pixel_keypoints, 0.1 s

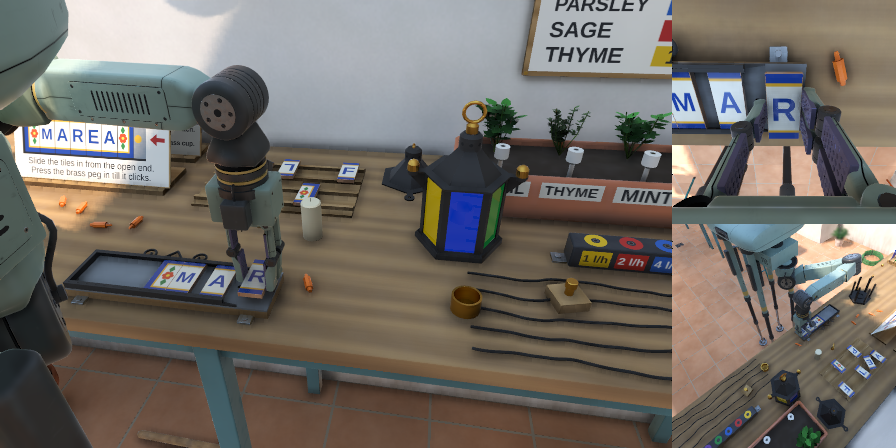R -112 65 687, 3 83 56, 98 8 -17, 34. Base. Camera 482, -3 -83 -55

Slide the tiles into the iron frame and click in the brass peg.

R411469510407574508436579510 B500500500
